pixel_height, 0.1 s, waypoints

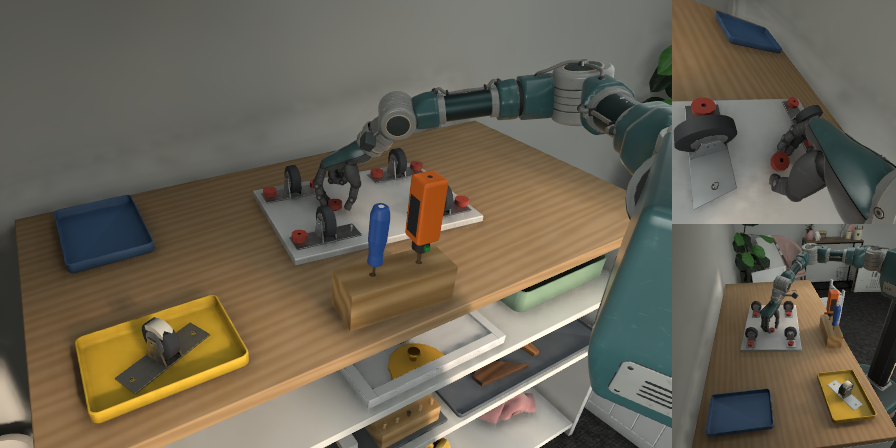R 15 523 912, -3 100 -9, -92 1 40, 36, tips 15 21 124, 24 72 125, 6 72 125, -10 40 66, -21 39 60. Base. Camera 557, 1 54 84, 100 -3 0

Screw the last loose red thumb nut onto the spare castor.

R336200034500500500499t500501500i500500500m500499500r500501499l501500499 B500500500
